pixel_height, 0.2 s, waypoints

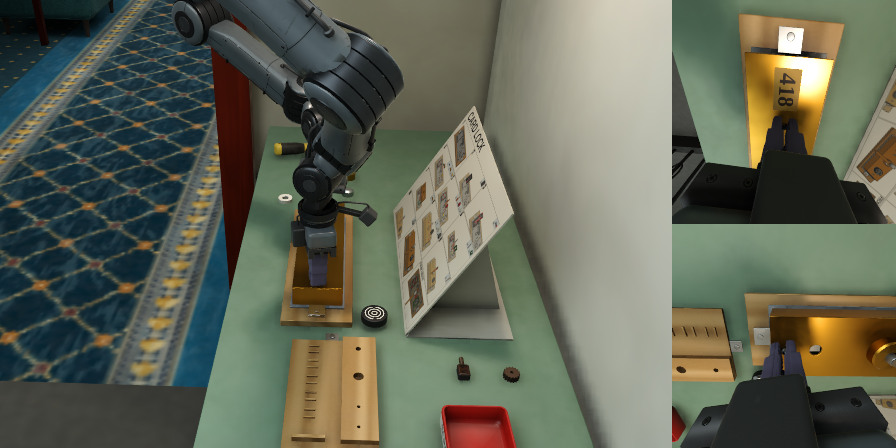R -17 777 1026, 0 100 0, -18 0 98, 8. L -12 777 1224, 0 100 0, 99 0 -13, 8. Base. Camera 849, 1 54 84, 100 -2 0

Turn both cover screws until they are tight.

R317275071500574500492 L321217071501575499492 B501500500
